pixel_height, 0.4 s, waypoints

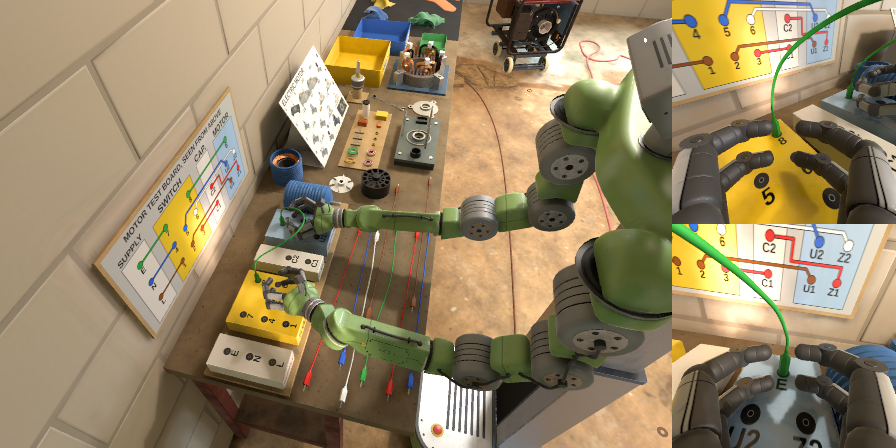R -160 942 829, -97 16 17, 15 -15 98, 22, tips 19 -19 130, 18 19 130, -18 19 130, -18 -19 130. L -177 929 593, -69 24 68, 72 13 68, 21, tips 19 18 131, 18 -19 130, -18 -18 130, -18 18 130. Base. Camera 1042, -1 76 65, 100 1 0

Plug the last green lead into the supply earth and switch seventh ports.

R303215108518462474501t500500500i500500500m500500500r500500500 L294282123464511483499t500500500i500500500m500500500r500500500 B500500500
